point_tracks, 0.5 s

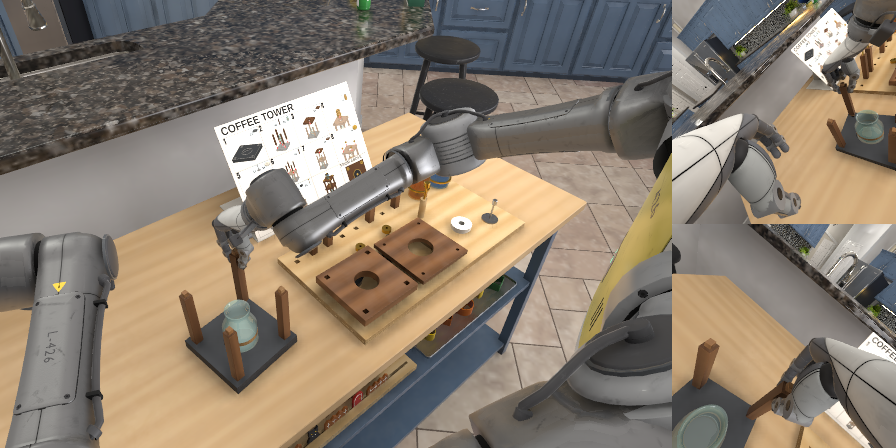R -197 70 952, -3 76 65, -76 -44 48, 4, tips 16 36 134, 19 64 136, 7 48 68, -11 47 60. L -361 137 709, -2 76 65, 28 63 -73, 60, tips 12 -13 134, 26 -89 135, 7 -89 135, -11 -44 71. Base. Camera 836, 2 -76 -65
0: (228.8, 211.5, 0.874)
1: (239.8, 261.0, 0.947)
2: (231.9, 255.3, 0.958)
3: (0.016, 0.036, 0.134)
4: (0.019, 0.064, 0.136)
5: (0.007, 0.048, 0.068)
6: (-0.011, 0.047, 0.060)
10: (63.3, 257.4, 0.631)
11: (88.6, 336.9, 0.680)
12: (93.5, 295.5, 0.738)
13: (0.012, -0.013, 0.134)
14: (0.026, -0.089, 0.135)
15: (0.007, -0.089, 0.135)
16: (-0.011, -0.044, 0.071)
base: (0.000, 0.000, 0.000)

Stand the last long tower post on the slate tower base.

0: (230.6, 213.9, 0.877)
1: (240.1, 262.3, 0.951)
2: (234.1, 257.0, 0.961)
3: (0.027, 0.058, 0.126)
4: (0.021, 0.041, 0.127)
6: (-0.011, 0.046, 0.061)
10: (63.3, 257.4, 0.631)
11: (88.6, 337.1, 0.680)
12: (93.4, 295.5, 0.738)
13: (0.013, -0.012, 0.134)
14: (0.025, -0.089, 0.135)
